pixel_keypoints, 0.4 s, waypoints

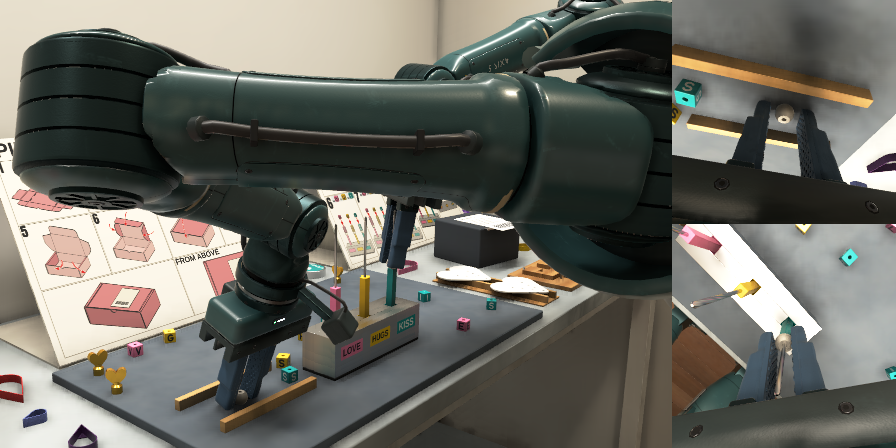R 71 40 926, -17 97 16, -35 -21 91, 14. L -102 175 777, -28 87 42, -63 16 -76, 25. Base. Camera 370, 1 -98 -22

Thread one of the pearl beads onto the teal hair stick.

R573407500563555495548541505 L429606500392753507413738493 B500500500
